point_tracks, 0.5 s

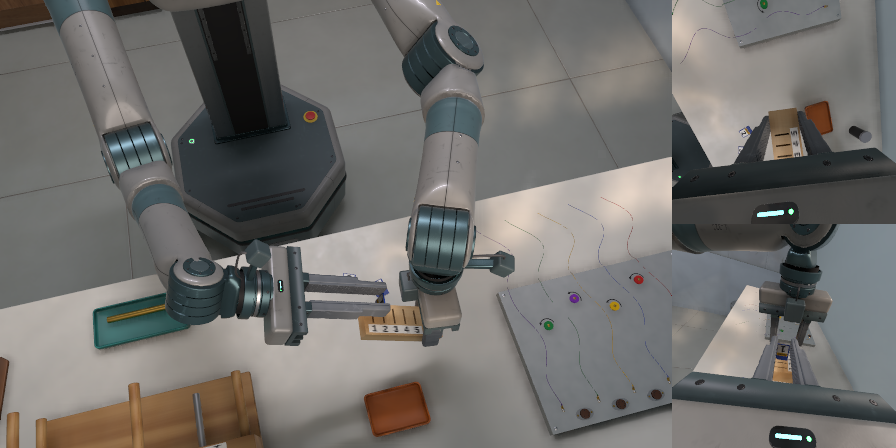R 61 109 793, 94 9 33, 11 83 -54, 23. L 143 155 865, 8 53 84, 10 84 -54, 49. Camera 974, -1 -43 -90
0: (297.5, 294.4, 0.753)
1: (374.9, 285.0, 0.805)
2: (379.4, 311.7, 0.781)
10: (431.1, 288.0, 0.764)
11: (430.0, 341.9, 0.847)
12: (421.5, 301.0, 0.884)

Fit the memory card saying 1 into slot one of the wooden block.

0: (296.0, 298.1, 0.762)
1: (373.8, 295.1, 0.807)
2: (376.0, 308.5, 0.795)
10: (431.0, 287.9, 0.764)
11: (429.2, 338.7, 0.849)
12: (422.0, 303.8, 0.881)
